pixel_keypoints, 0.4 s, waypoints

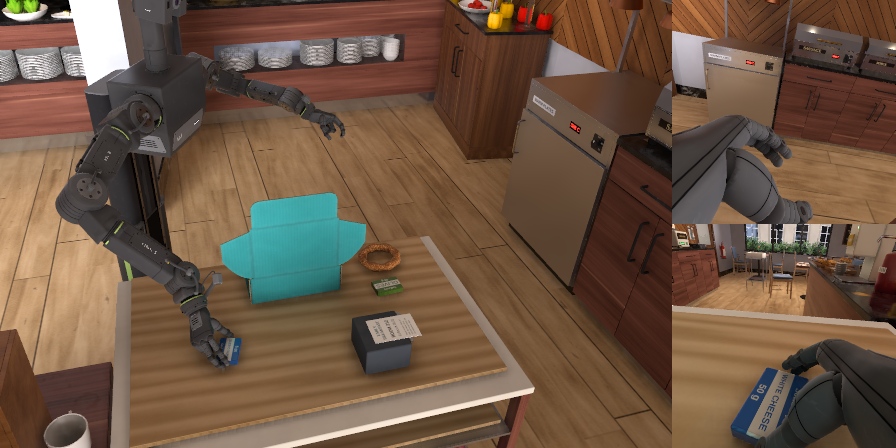R -261 299 1417, 58 70 42, -1 52 -85, 81, tips 13 -10 103, 20 87 105, 5 89 106, -8 34 55, -18 33 50. L -1 -314 2092, 43 89 -15, -80 29 -53, 44, tips 13 -11 105, 20 -67 106, 5 -67 105, -8 -34 56, -18 -33 50. Base. Camera 1073, 2 -83 -56

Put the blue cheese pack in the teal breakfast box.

R357636501394665498387705502t500505502i500496501m500492500r500500500l500500500 L484323500492368501505364499t500500500i500500500m500500500r500500500l500500501 B500500500
